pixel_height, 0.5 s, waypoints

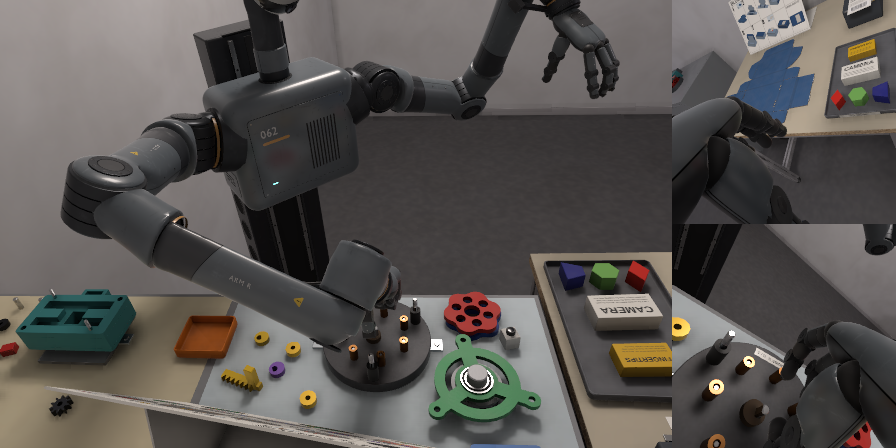R -4 588 540, 2 100 -1, 28 0 96, 22, tips 17 20 108, 26 72 109, 6 44 75, -13 40 67. L 437 382 934, 0 100 0, -52 0 85, 96, tips 17 13 122, 29 -106 123, 6 -107 125, -18 -107 121. Base. Camera 663, -7 58 81, 99 12 0

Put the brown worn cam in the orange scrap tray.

R373325054500497500494t500503500i499496499m500500500r500500499 L571082281 B500500500
